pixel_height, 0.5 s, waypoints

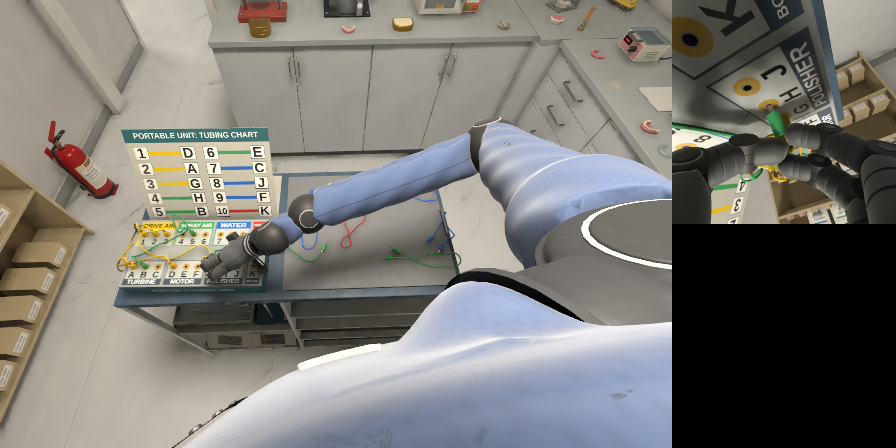R -335 806 376, -74 67 10, -41 -32 -85, 0, tips 0 -9 158, 15 10 160, -15 5 160. Base. Head -25 58. Camera 901, 0 85 52, 100 0 0

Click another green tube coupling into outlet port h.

R220259094500500500500t500511493i500489494m500490494 B500500500 E501500
